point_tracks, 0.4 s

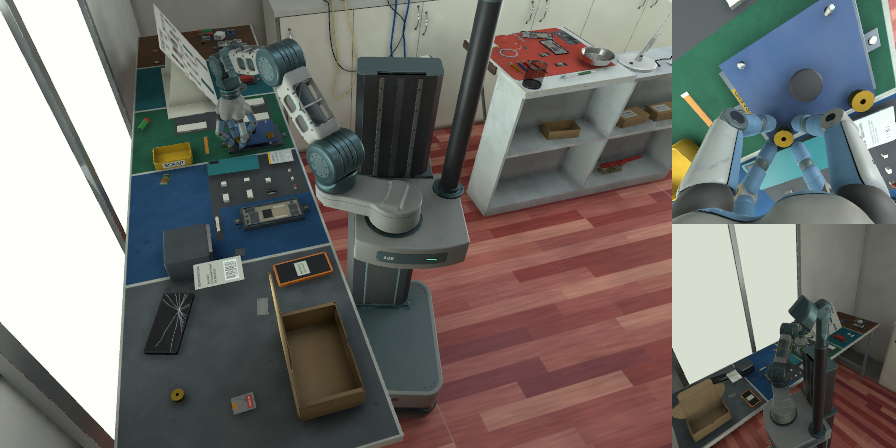R -324 -285 1517, 1 70 71, 54 60 -60, 35, tips 0 -28 157, 27 0 157, 0 27 157, -27 0 157. Base. Camera 933, 0 -70 -71
0: (231.9, 105.4, 1.432)
1: (234.5, 133.4, 1.534)
2: (241.3, 141.4, 1.501)
3: (0.000, -0.028, 0.157)
4: (0.027, 0.000, 0.157)
5: (0.000, 0.027, 0.157)
6: (-0.027, 0.000, 0.157)
base: (0.000, 0.000, 0.000)

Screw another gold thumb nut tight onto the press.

0: (231.9, 105.4, 1.432)
1: (235.3, 133.9, 1.532)
2: (240.5, 140.9, 1.503)
3: (0.000, -0.024, 0.157)
4: (0.023, 0.000, 0.157)
5: (0.000, 0.023, 0.157)
6: (-0.023, 0.000, 0.157)
